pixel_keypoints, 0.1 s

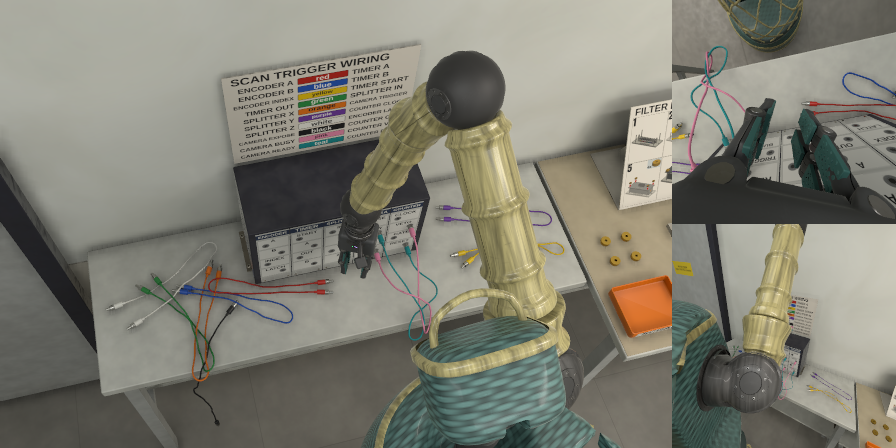R 46 91 1726, -3 55 84, -97 -21 11, 34. Base. Camera 1729, 3 -49 -87

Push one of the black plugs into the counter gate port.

R495527498504572498482561500 B500500500
